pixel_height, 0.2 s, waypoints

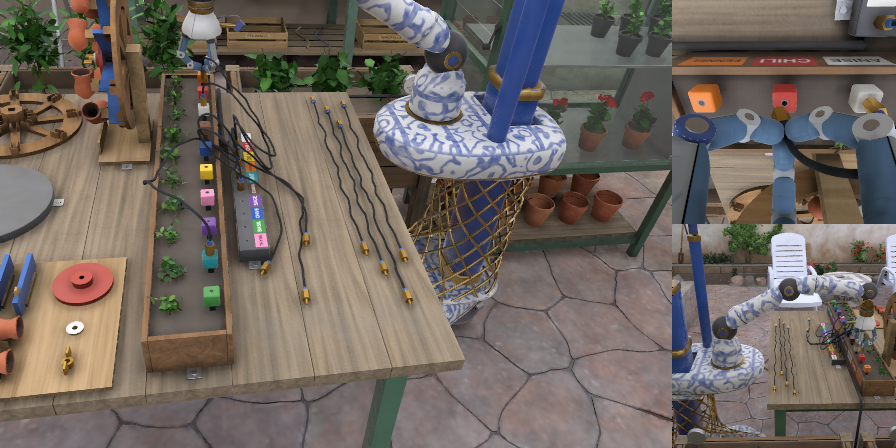R -276 642 1365, -2 100 1, -33 0 -94, 4, tips 0 -9 131, 10 5 133, -8 5 133. Base. Camera 805, 6 63 77, 100 -9 0

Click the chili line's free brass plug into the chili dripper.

R202070159489500499496t500507496i489494492m511494491 B500500500
